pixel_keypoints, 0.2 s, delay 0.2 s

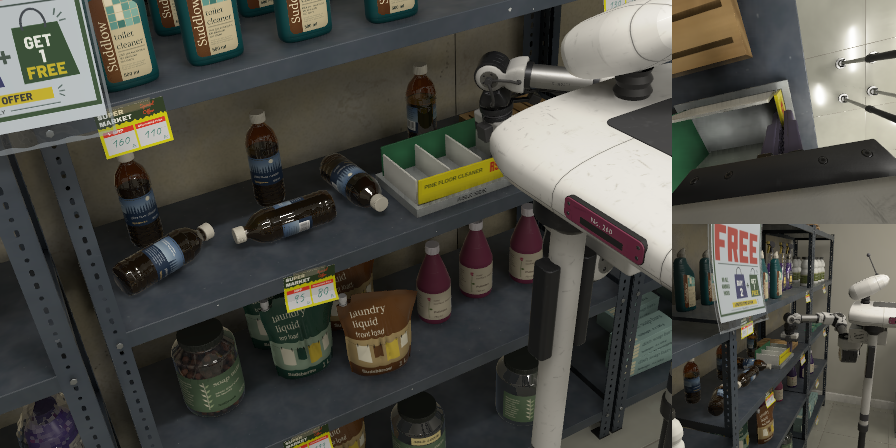R 366 -135 1695, 22 78 59, 44 46 -77, 3. Base. Camera 1881, -10 -84 -54

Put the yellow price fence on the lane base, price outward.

R658343502662410501666414504 B500500500
